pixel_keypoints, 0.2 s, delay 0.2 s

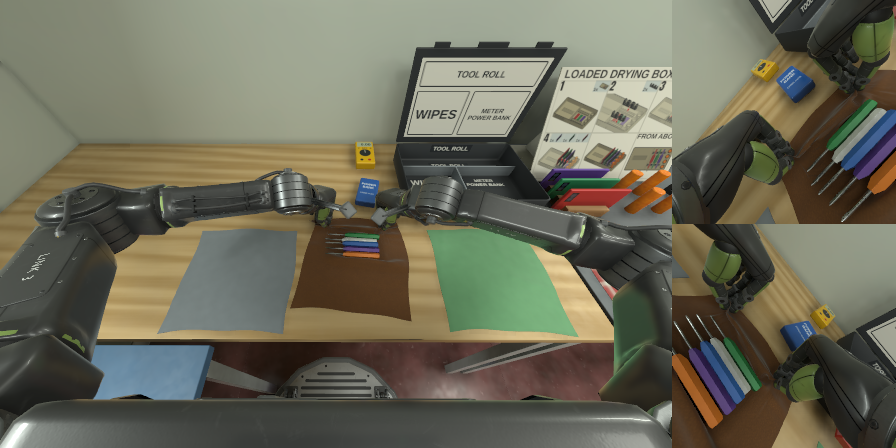R 123 -1 621, -1 60 80, -36 -75 55, 0, tips 15 38 125, 21 48 125, 5 46 125, -13 47 122, -27 49 109. L -26 -11 630, 2 60 80, -34 75 -56, 0, tips 14 -35 123, 21 -46 124, 5 -44 123, -12 -47 122, -27 -49 109. Base. Head 0 52. Camera 504, 0 -61 -79

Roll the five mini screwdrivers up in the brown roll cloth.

R558443462551500464545489472t506542476i497477488m501489494r500500500l500500500 L486438457487494464490485464t506466483i496521489m500508495r500499500l500500500 B500500500
